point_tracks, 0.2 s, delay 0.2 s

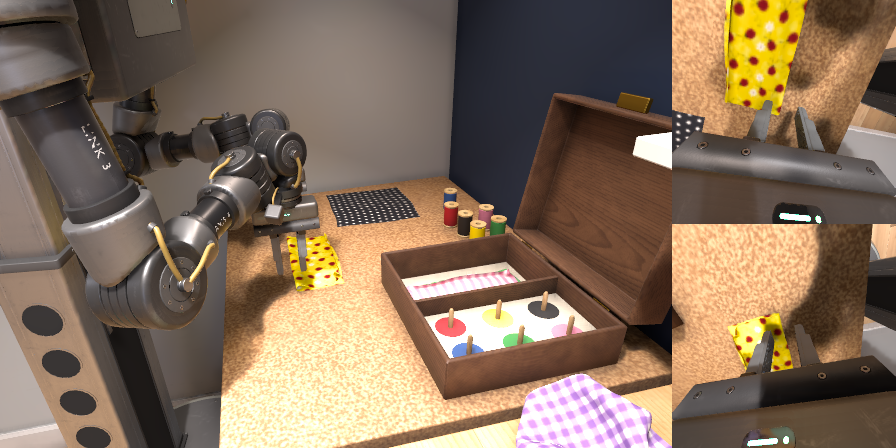R -81 74 810, 7 92 39, -98 14 -15, 30. L -111 5 955, 10 96 28, -98 14 -14, 33. Camera 461, -6 -90 -44
0: (282.5, 201.7, 0.763)
1: (304.1, 261.8, 0.814)
2: (276.4, 266.0, 0.806)
10: (275.5, 169.4, 0.922)
11: (270.6, 226.9, 0.951)
12: (295.3, 223.4, 0.959)

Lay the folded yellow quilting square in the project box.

0: (290.4, 211.1, 0.770)
1: (311.4, 269.8, 0.822)
2: (284.0, 274.1, 0.815)
10: (282.3, 176.6, 0.926)
11: (277.4, 233.2, 0.959)
12: (301.8, 229.6, 0.967)
